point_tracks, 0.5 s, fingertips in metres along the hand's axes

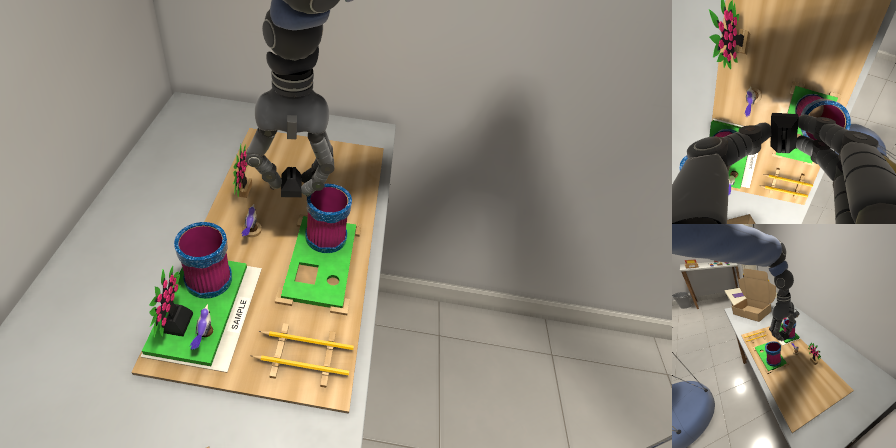R -77 -78 807, -8 68 73, 100 1 9, 31, tips 0 -27 177, 15 26 178, -15 27 178. Base. Camera 1469, 7 -68 -72
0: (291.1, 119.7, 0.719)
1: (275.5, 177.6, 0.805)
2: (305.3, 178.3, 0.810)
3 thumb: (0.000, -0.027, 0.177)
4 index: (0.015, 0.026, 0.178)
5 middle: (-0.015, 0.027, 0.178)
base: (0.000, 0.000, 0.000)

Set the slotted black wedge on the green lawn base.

0: (309.9, 182.2, 0.699)
1: (297.0, 233.9, 0.787)
2: (318.3, 237.3, 0.785)
3 thumb: (0.000, -0.021, 0.174)
4 index: (0.015, 0.021, 0.177)
5 middle: (-0.015, 0.021, 0.177)
